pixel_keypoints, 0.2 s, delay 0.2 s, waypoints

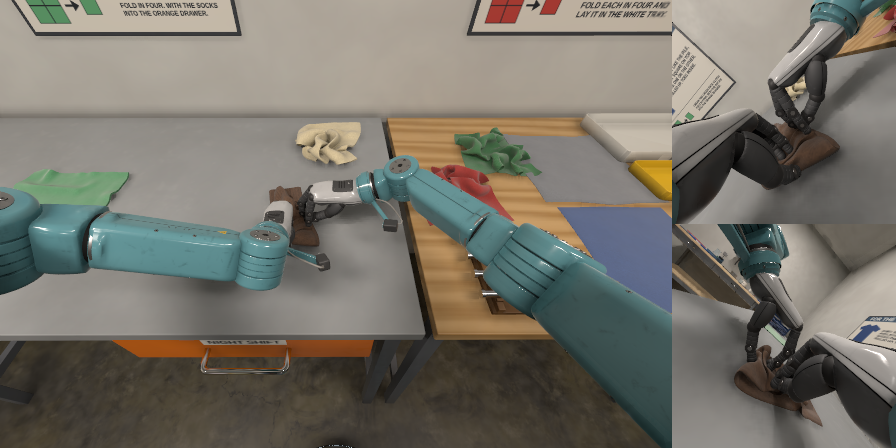R -61 -8 631, -53 55 65, -85 -37 -38, 0, tips 12 48 121, 21 43 123, 2 49 125. L -104 21 613, -3 37 93, 10 93 -37, 19, tips 15 -29 125, 21 -63 126, 4 -63 126. Base. Head 0 49. Camera 1317, 0 -66 -75

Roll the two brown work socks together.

R500441501t508529483i497481487m504488493 L442488500451522512450509498t499492499i500508498m500510499 B499500500
